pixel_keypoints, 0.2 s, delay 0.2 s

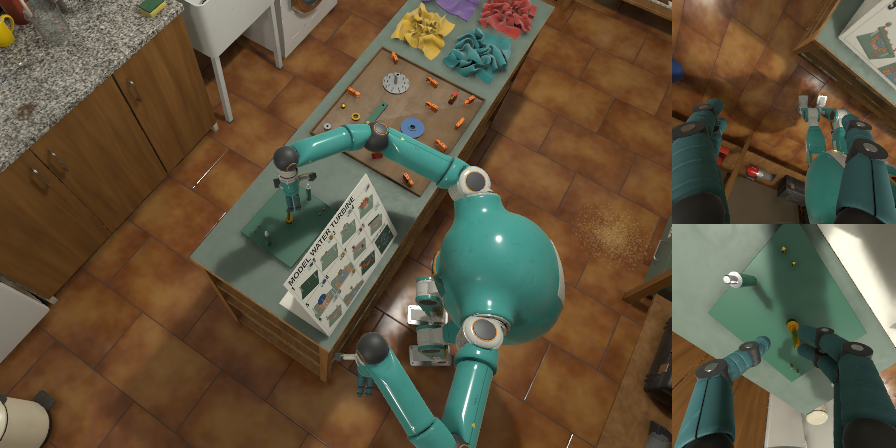R -143 -79 1564, -1 44 90, 26 87 -42, 30, tips 0 -24 146, 12 23 146, -12 23 147. L 79 381 1315, -2 42 91, 6 -90 42, 126, tips 0 75 145, 12 -74 147, -12 -74 147. Base. Camera 1520, 2 -42 -91

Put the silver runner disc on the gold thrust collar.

R472394510472418508475433511t500500500i500501500m500500500 L531695500529668500527750500 B500500500
